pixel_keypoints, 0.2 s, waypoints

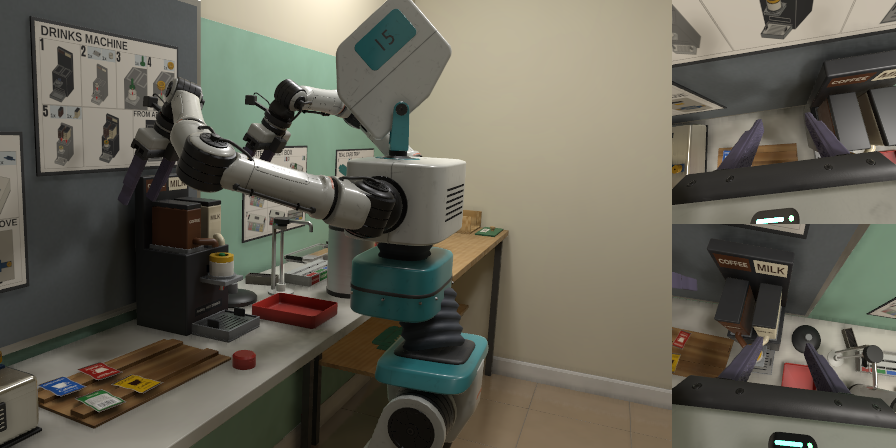R -238 -102 1506, -50 79 35, 42 -12 90, 76. L -443 -62 1331, -49 80 35, 43 -13 89, 76. Base. Camera 508, 4 -99 -16

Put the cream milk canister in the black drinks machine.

R438378500406439500426436500 L324390500318454500288460500 B500500500
